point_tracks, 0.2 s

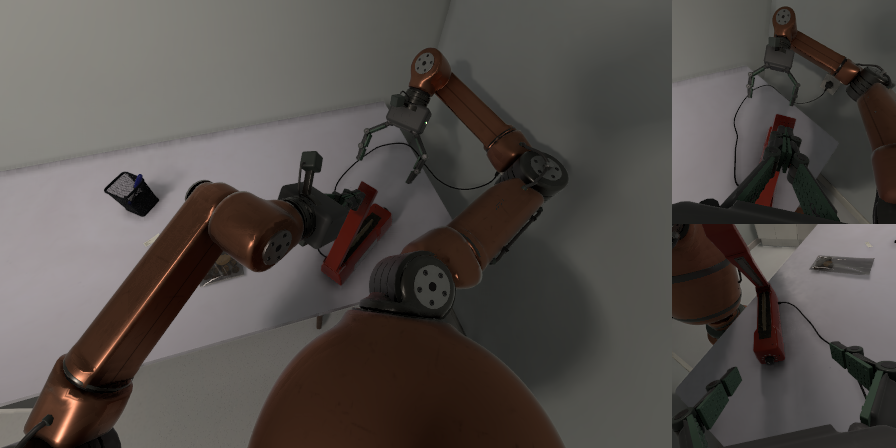R 126 -142 794, -38 87 32, -83 -47 29, 138. L 38 -50 575, 51 -23 83, 78 54 -33, 0. Camera 733, 0 -52 -85
0: (402.0, 127.1, 0.756)
1: (408.3, 183.0, 0.771)
2: (356.8, 158.3, 0.816)
10: (320.6, 208.9, 0.476)
11: (358.4, 199.8, 0.572)
12: (350.2, 194.6, 0.579)

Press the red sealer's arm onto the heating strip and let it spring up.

10: (323.8, 207.8, 0.485)
11: (360.5, 199.0, 0.581)
12: (352.4, 193.9, 0.588)
